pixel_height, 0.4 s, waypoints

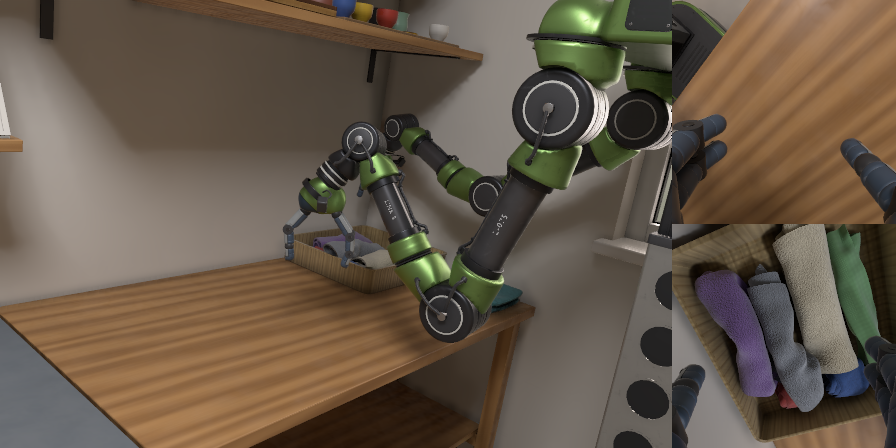R 159 332 1763, -1 100 2, 55 2 -83, 126, tips 0 -74 145, 12 72 147, -12 73 146. L 10 340 1130, 5 100 -5, -100 5 8, 92, tips 0 55 146, 12 -54 147, -12 -54 147. Base. Camera 533, 3 23 97, 99 -13 0

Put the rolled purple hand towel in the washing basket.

R376194213498501499500t500500500m500500500 L317255193500500500501t500501500i500500500m500500500 B500500500
